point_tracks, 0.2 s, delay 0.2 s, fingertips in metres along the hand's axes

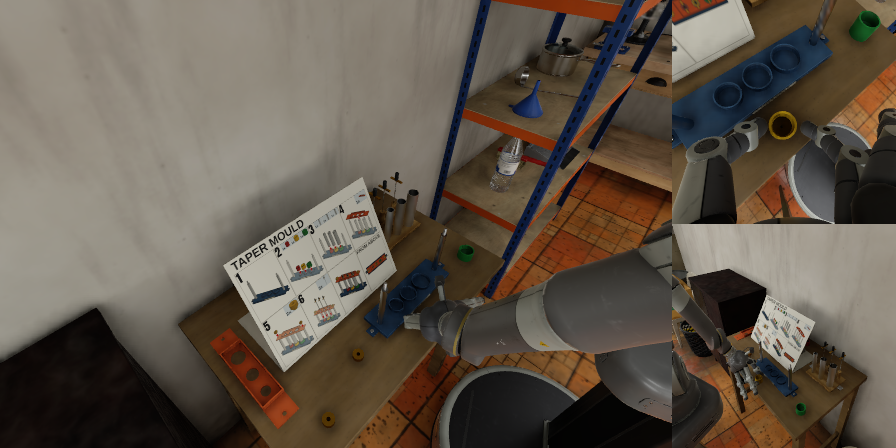R 243 234 891, 4 15 99, 100 -9 -2, 45, tips 0 -35 176, 30 121 160, 0 33 178, -30 121 160. Base. Camera 822, -1 -72 -69
0: (444.3, 321.8, 0.773)
1: (418.7, 317.1, 0.892)
2: (444.4, 314.9, 0.891)
3 thumb: (0.000, -0.035, 0.176)
4 index: (0.030, 0.121, 0.160)
5 middle: (0.000, 0.033, 0.178)
6 ring: (-0.030, 0.121, 0.160)
base: (0.000, 0.000, 0.000)

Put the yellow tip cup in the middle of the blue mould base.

0: (444.1, 321.8, 0.774)
1: (420.5, 317.0, 0.893)
2: (442.4, 315.2, 0.892)
3 thumb: (0.000, -0.031, 0.176)
4 index: (0.030, 0.125, 0.157)
5 middle: (0.000, 0.028, 0.178)
6 ring: (-0.030, 0.124, 0.157)
